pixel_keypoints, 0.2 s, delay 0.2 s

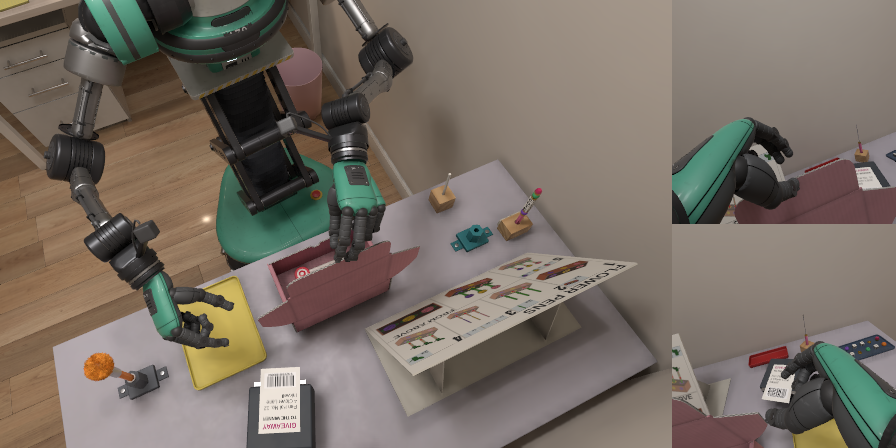R -191 166 735, 79 29 54, -2 89 -46, 28, tips 15 18 126, 15 78 128, 6 44 87, -10 40 66, -21 39 59. L 5 38 705, -16 90 41, -33 -44 83, 26, tips 15 -26 125, 24 -68 125, 6 -67 125, -10 -40 66, -21 -39 60. Camera 950, -4 -47 -88

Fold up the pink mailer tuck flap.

R315625499391596520382698478t500471497i509527497m500559539r500500500l500500500 L516430500498524497506543503t500499500i500500500m500501500r499500500l500500500
